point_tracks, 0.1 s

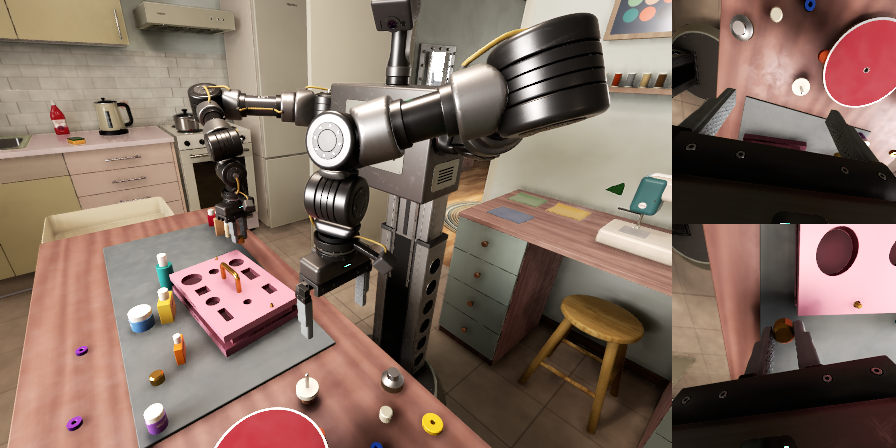R -300 40 1002, -2 90 43, -57 35 -74, 24. L -1 151 547, -1 90 43, -75 28 -60, 110. Base. Camera 1413, 2 -90 -43
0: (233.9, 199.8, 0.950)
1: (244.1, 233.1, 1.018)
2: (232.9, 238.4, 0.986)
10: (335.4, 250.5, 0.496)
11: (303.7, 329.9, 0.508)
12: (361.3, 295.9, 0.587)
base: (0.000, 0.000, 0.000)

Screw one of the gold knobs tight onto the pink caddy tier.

0: (238.2, 203.6, 0.899)
1: (246.8, 238.8, 0.965)
2: (239.2, 244.1, 0.936)
10: (335.6, 251.0, 0.496)
11: (303.9, 330.4, 0.508)
12: (361.4, 296.2, 0.586)
